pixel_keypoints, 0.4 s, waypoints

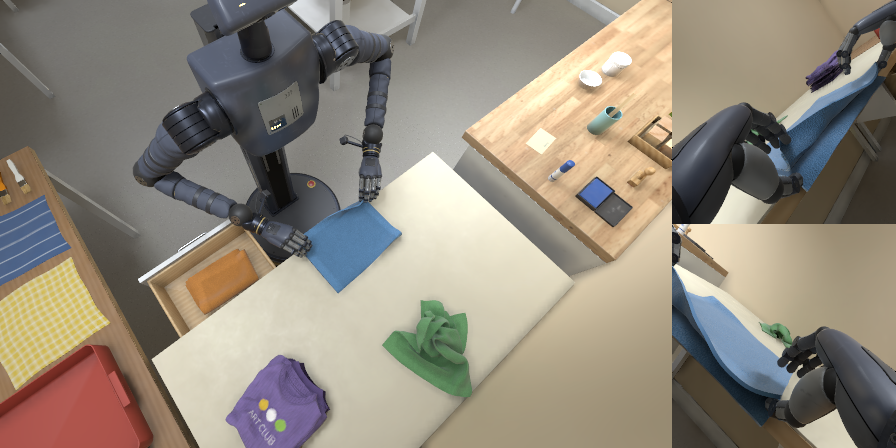R -109 69 1061, 60 55 59, 68 3 -73, 40, tips 15 19 124, 21 74 125, 4 75 125, -13 74 122, -28 77 109. L 94 -101 1135, -8 90 43, 7 -43 90, 40, tips 15 -19 124, 21 -72 125, 4 -76 125, -13 -75 122, -27 -77 109. Base. Camera 1839, 2 -38 -92

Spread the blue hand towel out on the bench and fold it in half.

R440499497460528501472530494t500500500i500500500m500500500r500500500l500500500 L529405498525451494525459503t500500500i500502500m501500501r501501500l500500500 B500500500
